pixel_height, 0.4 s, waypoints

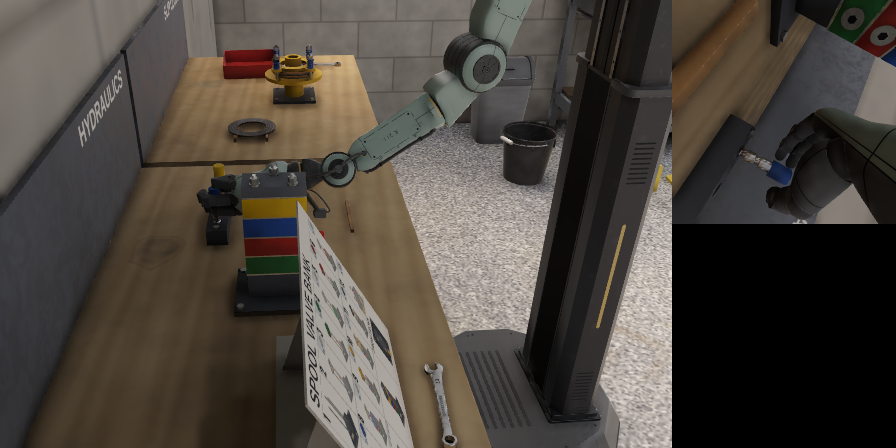R -245 628 1208, -82 19 53, -54 0 -84, 38, tips 19 27 149, 31 85 150, 8 84 150, -14 48 80. Base. Camera 733, 0 50 87, 100 -1 0

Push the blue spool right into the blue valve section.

R216192105500500500486t500507500i500491500m500492500r500500500 B500500500
